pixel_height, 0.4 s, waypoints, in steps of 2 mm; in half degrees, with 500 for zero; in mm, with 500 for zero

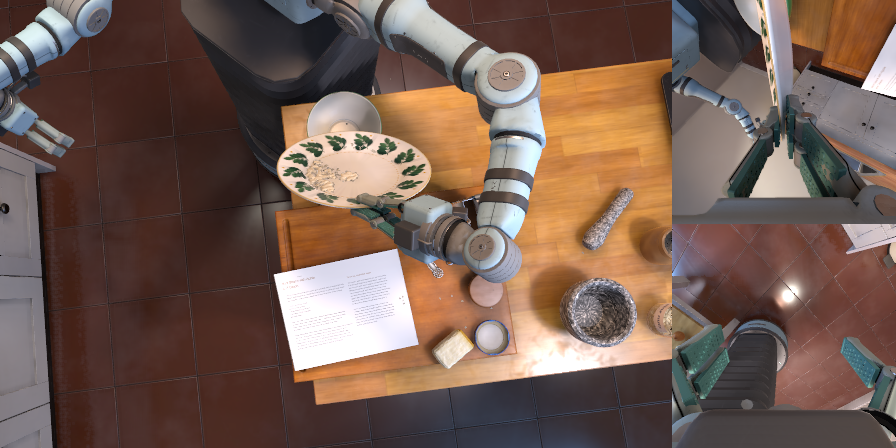R -603 1098 327, 0 100 0, -79 0 61, 120. L 48 869 133, -66 64 39, 0 52 -85, 5. Camera 2083, 0 99 12, 100 0 0

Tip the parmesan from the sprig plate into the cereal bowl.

R041127493500500500500 L364187615485512497495
